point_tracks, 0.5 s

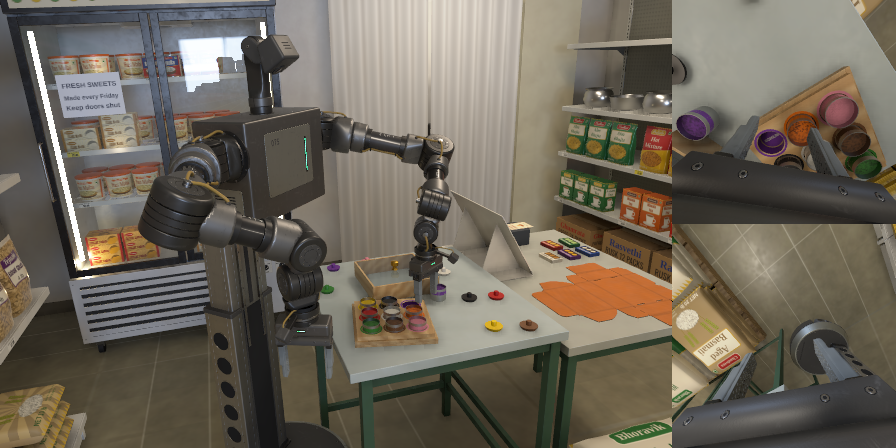R -59 304 1031, 5 95 32, -99 1 14, 80. L 275 214 1514, 6 95 31, -70 26 -66, 67. Camera 786, -5 -95 -31
0: (302.1, 318.2, 0.993)
1: (330.3, 370.2, 1.024)
2: (283.0, 368.6, 1.038)
10: (425.1, 256.6, 1.476)
11: (416.6, 298.2, 1.485)
12: (433.2, 288.0, 1.543)

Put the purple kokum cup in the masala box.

0: (301.9, 318.3, 0.993)
1: (330.2, 370.3, 1.024)
2: (282.8, 368.7, 1.038)
10: (435.5, 243.0, 1.584)
11: (427.4, 281.8, 1.593)
12: (442.5, 272.9, 1.650)
